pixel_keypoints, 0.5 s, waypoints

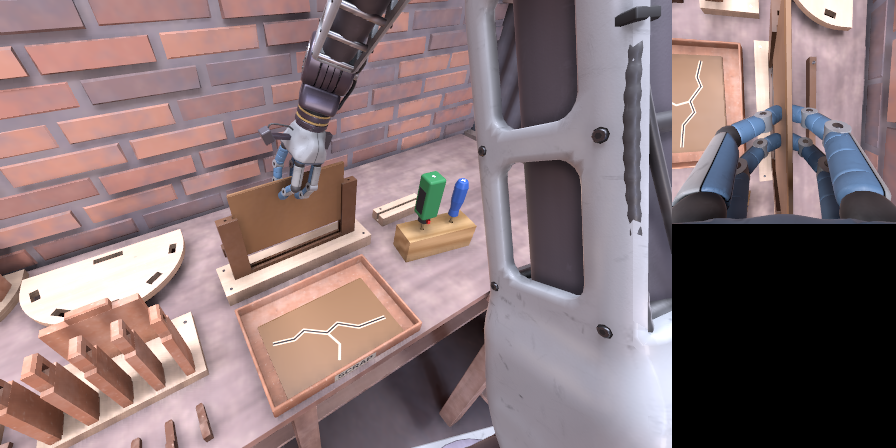R -96 -69 630, -34 72 60, -51 -68 53, 0, tips 18 -7 146, 18 8 146, -18 6 146, -18 -9 146. Base. Head -12 41. Camera 581, 0 -75 -66

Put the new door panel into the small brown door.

R471405550457479545453470544t500525485i500463474m500464475r500535478 E501500
